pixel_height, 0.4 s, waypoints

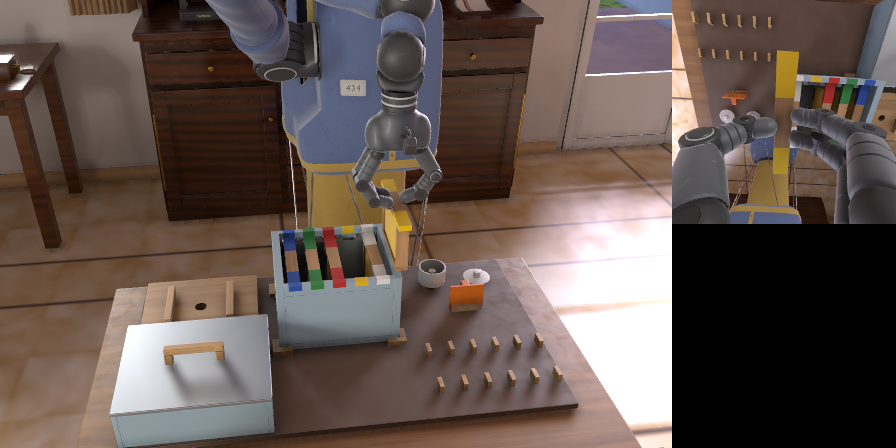R 102 602 1046, 1 100 -1, -99 0 -12, 15, tips 0 -20 159, 15 17 160, -15 17 160. Base. Camera 893, 0 53 85, 100 1 0

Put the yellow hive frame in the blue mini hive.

R356195286501500501485t500504498i500497499m500498499 B500500500
